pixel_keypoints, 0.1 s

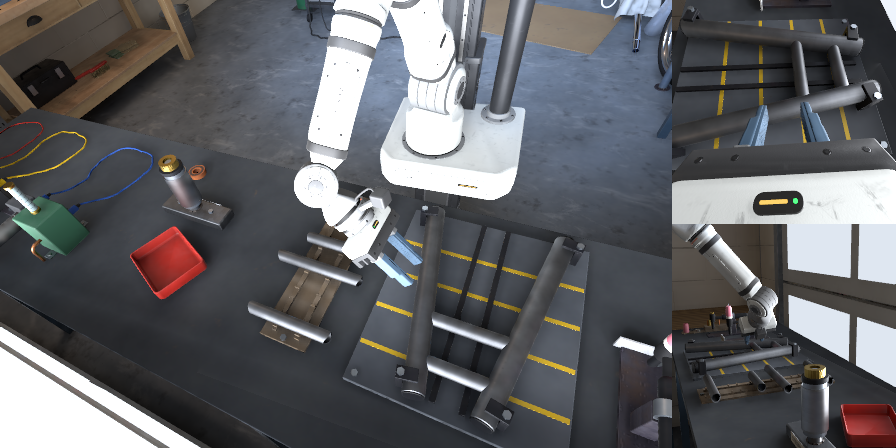R 131 79 689, 73 66 20, -44 67 -59, 41. Camera 696, -13 -63 -76

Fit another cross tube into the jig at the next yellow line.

R507470554561517544549551545
